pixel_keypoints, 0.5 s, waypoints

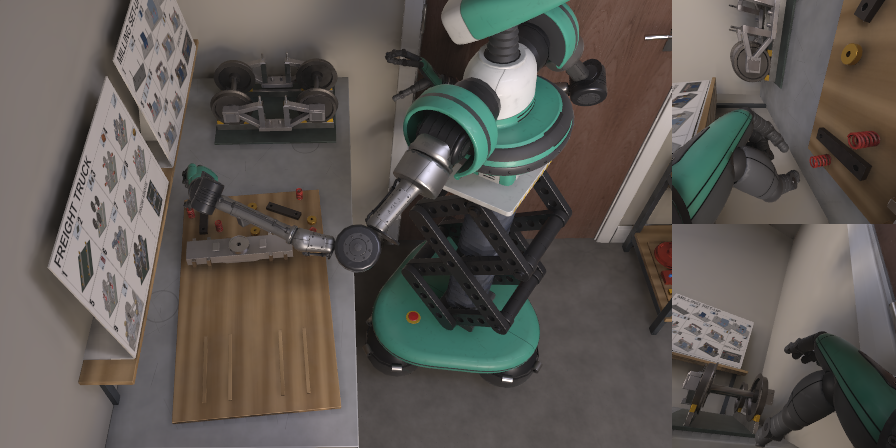R 159 -400 1826, -98 20 4, -18 -77 -61, 96, tips 15 -12 123, 21 106 124, 4 106 125, -13 107 122, -28 104 102. L -344 -64 1583, -60 34 72, -26 77 -58, 15, tips 15 -26 124, 15 -68 125, 6 -43 74, -10 -41 66, -22 -39 59. Base. Camera 1299, -1 -61 -79

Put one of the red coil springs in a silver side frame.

R599268500t500500500i500500500m500500500r500500500l500500500 L378448524352486520358467523t500500500i500500500m500500499r500500500l501500500 B500500500
